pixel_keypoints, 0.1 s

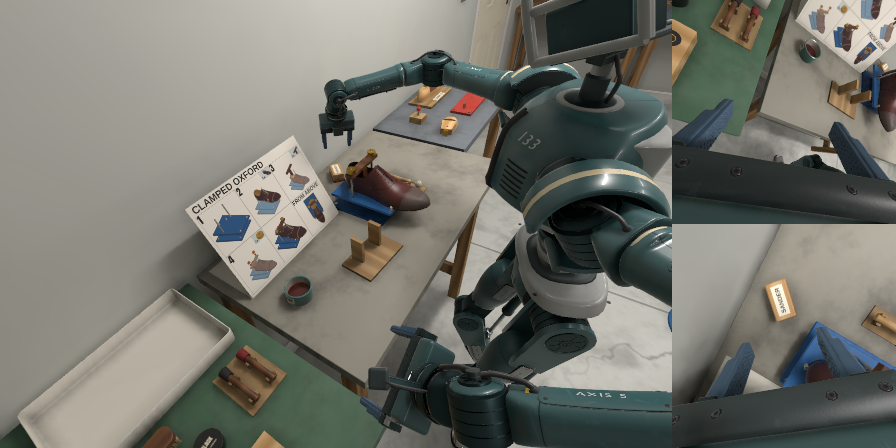R 4 -281 1234, 2 52 86, 99 -13 6, 72. L 78 229 572, -37 14 92, 45 -84 30, 110. Base. Camera 1634, -9 -74 -66

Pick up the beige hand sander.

R498352541486389541511383543 L592742500
